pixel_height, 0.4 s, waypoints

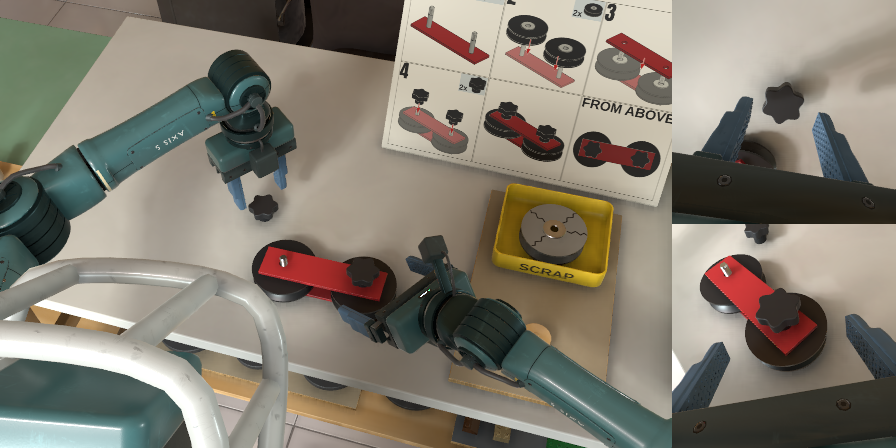R 30 862 540, -52 57 64, 77 -1 64, 106. L -138 862 711, 1 100 1, 84 -1 54, 56. Camera 922, -3 80 60, 100 3 0

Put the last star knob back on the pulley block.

R362286021500501500500 L263207020500499500500
